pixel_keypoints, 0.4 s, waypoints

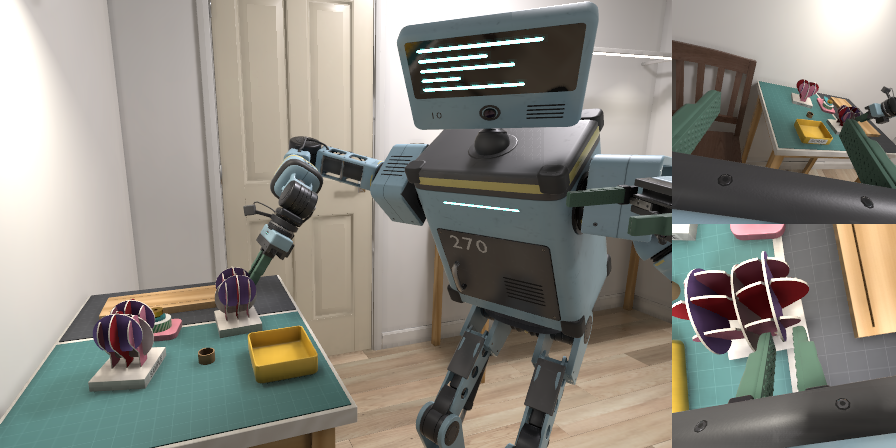R -192 123 950, -50 86 -3, -37 -18 91, 18. L 331 -16 504, -100 8 -1, -3 -30 95, 110. Base. Camera 1205, -1 -98 -20

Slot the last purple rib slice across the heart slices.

R476466459450539458446532459 B500500500
